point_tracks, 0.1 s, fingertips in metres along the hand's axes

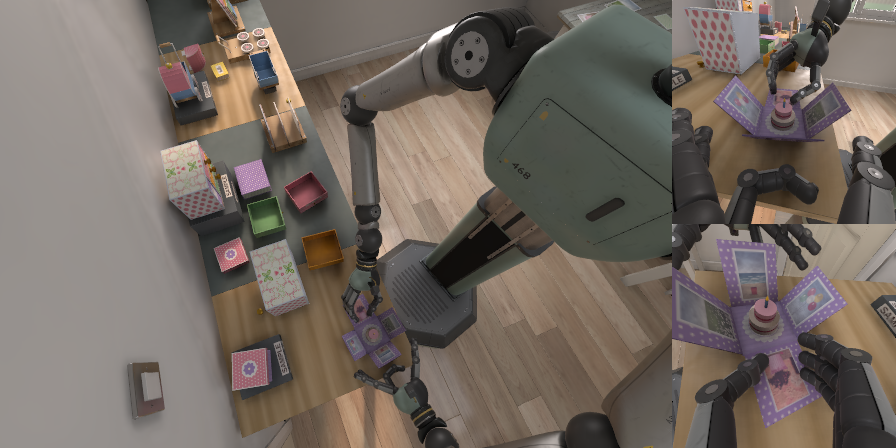R 78 268 948, -7 96 26, -95 2 -32, 34, tips 0 -27 145, 23 25 147, 0 25 147, -23 25 146. L 145 374 877, -44 -63 64, 88 -44 18, 126, tips 0 88 138, 23 -99 132, 0 -87 140, -23 22 98. Base. Camera 1003, -1 -39 -92
0: (364.2, 274.9, 0.917)
1: (368.7, 310.3, 0.956)
2: (352.4, 312.2, 0.939)
3 thumb: (0.000, -0.027, 0.145)
4 index: (0.023, 0.025, 0.147)
5 middle: (0.000, 0.025, 0.147)
6 ring: (-0.023, 0.025, 0.146)
10: (412.0, 398.3, 0.801)
11: (408.2, 342.9, 0.890)
12: (364.0, 369.7, 0.864)
13 thumb: (0.000, 0.088, 0.138)
14 index: (0.023, -0.099, 0.132)
15 middle: (0.000, -0.087, 0.140)
16 ring: (-0.023, 0.022, 0.098)
base: (0.000, 0.000, 0.000)

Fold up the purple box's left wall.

0: (364.0, 275.1, 0.923)
1: (369.0, 310.0, 0.964)
2: (352.0, 312.1, 0.947)
3 thumb: (0.000, -0.029, 0.145)
6 ring: (-0.023, 0.024, 0.147)
10: (406.9, 389.1, 0.814)
11: (403.5, 335.5, 0.904)
12: (360.0, 361.6, 0.878)
14 index: (0.023, -0.098, 0.132)
